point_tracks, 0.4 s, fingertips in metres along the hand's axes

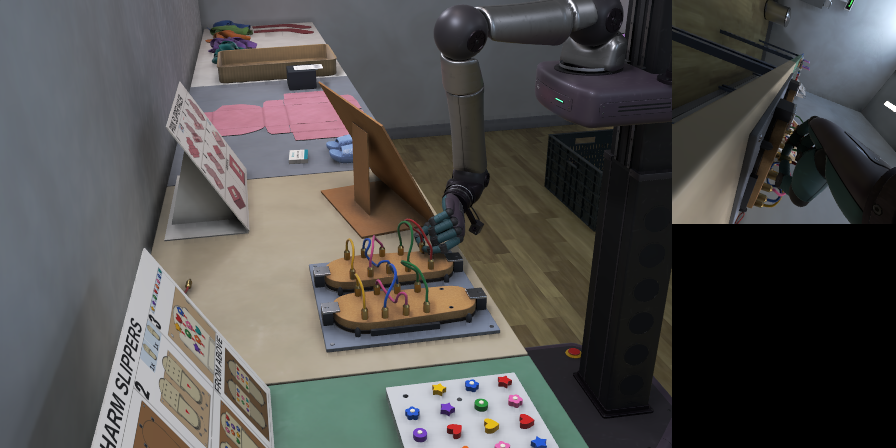R 165 49 1419, -85 49 -18, 37 32 -87, 0, tips 15 35 106, 18 55 109, 6 45 62, -10 43 56, -22 42 51. Base. Camera 689, -4 -91 -42
0: (467.1, 218.1, 1.441)
1: (415.6, 246.0, 1.428)
2: (420.3, 249.5, 1.410)
3 thumb: (0.015, 0.035, 0.106)
4 index: (0.018, 0.055, 0.109)
5 middle: (0.006, 0.045, 0.062)
6 ring: (-0.010, 0.043, 0.056)
7 little: (-0.022, 0.042, 0.051)
base: (0.000, 0.000, 0.000)

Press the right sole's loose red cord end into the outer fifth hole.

0: (468.9, 218.7, 1.443)
1: (417.5, 246.7, 1.430)
2: (422.2, 250.3, 1.412)
3 thumb: (0.018, 0.042, 0.103)
4 index: (0.020, 0.048, 0.104)
5 middle: (0.006, 0.044, 0.063)
6 ring: (-0.010, 0.043, 0.055)
7 little: (-0.022, 0.041, 0.051)
